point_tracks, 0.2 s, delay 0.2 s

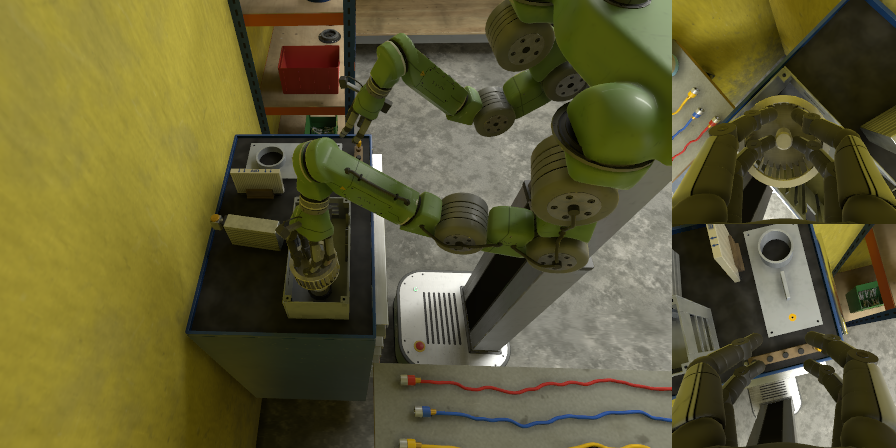R 44 -261 1066, -36 42 83, 25 -81 52, 47, tips 18 -31 146, 18 32 146, -18 31 146, -18 -32 146. L -61 86 873, -11 80 58, -68 -49 55, 14, tips 19 15 147, 18 -15 147, -18 -16 147, -18 17 147. Base. Camera 926, -3 -55 -83
0: (370.2, 97.1, 0.966)
1: (348.1, 135.9, 1.048)
2: (353.8, 119.1, 1.083)
3: (0.018, -0.031, 0.146)
4: (0.018, 0.032, 0.146)
5: (-0.018, 0.031, 0.146)
6: (-0.018, -0.032, 0.146)
10: (311.6, 217.8, 0.803)
11: (302.7, 257.3, 0.882)
12: (312.4, 265.6, 0.863)
13: (0.019, 0.015, 0.147)
14: (0.018, -0.015, 0.147)
15: (-0.018, -0.016, 0.147)
16: (-0.018, 0.017, 0.147)
base: (0.000, 0.000, 0.000)

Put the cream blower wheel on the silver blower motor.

0: (370.2, 97.0, 0.966)
1: (348.1, 135.9, 1.048)
2: (353.8, 119.1, 1.083)
6: (-0.018, -0.031, 0.146)
10: (315.3, 226.6, 0.834)
11: (305.2, 264.1, 0.913)
12: (314.8, 272.4, 0.894)
15: (-0.018, -0.004, 0.143)
16: (-0.018, 0.005, 0.143)
